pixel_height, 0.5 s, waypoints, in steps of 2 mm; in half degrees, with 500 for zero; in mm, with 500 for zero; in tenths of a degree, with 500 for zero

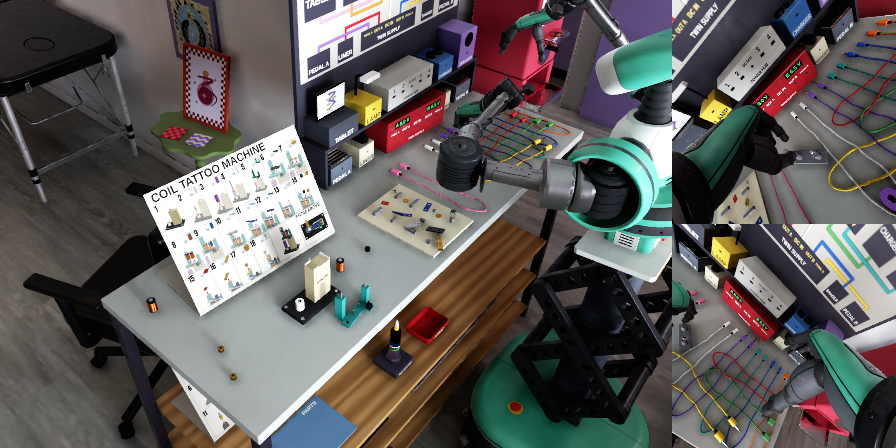R 535 752 1646, 0 100 -1, -85 0 52, 96, tips 15 -12 123, 21 106 124, 4 106 125, -13 107 122, -28 104 102. L 379 919 1475, -4 100 6, 56 7 -83, 8, tips 15 -30 125, 15 -63 125, 6 -44 74, -10 -40 66, -21 -39 59. Base. Camera 1950, 0 65 76, 100 0 0

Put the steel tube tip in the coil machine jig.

R521053599 L469148489501501500501t500500500i499499500m500500499r500500500l500500500 B500500500
